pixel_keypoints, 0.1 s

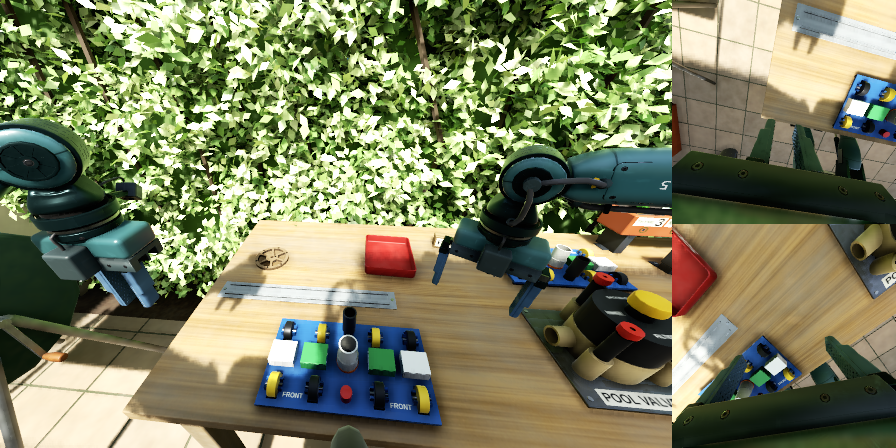R 237 116 385, -1 84 54, 83 31 -47, 109. L -296 107 334, 0 85 53, 100 4 -7, 26. Base. Camera 461, 0 -85 -53

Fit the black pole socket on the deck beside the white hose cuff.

R703497463624564475719617462 L256505500 B500500500
